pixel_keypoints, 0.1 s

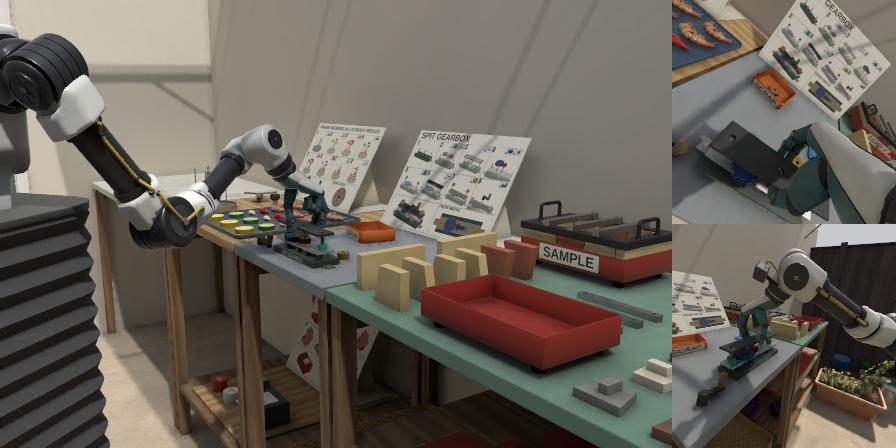R -73 2 1522, 1 98 20, 85 -12 51, 39, tips 15 19 124, 23 73 125, 6 73 125, -10 42 56, -22 42 51. Base. Camera 386, -1 -98 -20

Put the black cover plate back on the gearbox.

R468425501460503503477500498t500517496i499491498m499490497r499501500l500500500 B500500500
